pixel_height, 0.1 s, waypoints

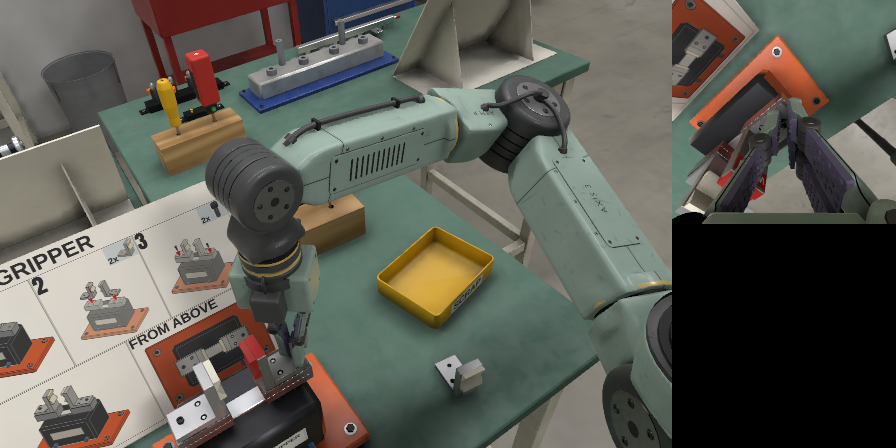R -96 526 368, 0 100 -1, 99 -1 -14, 6. Base. Camera 697, -5 67 74, 100 8 0

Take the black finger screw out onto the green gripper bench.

R288342172500408501494 B499500500
